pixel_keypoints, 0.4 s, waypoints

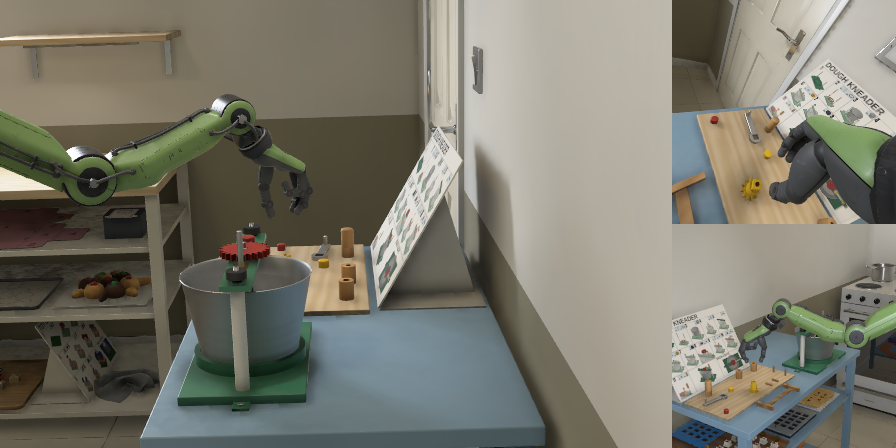R -102 -29 1910, 3 97 24, 84 -15 52, 38, tips 15 21 125, 23 73 125, 7 74 125, -10 40 66. Base. Camera 571, -3 -97 -24

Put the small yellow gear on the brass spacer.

R447464515438556515461549513t500501500r500501500 B500500500
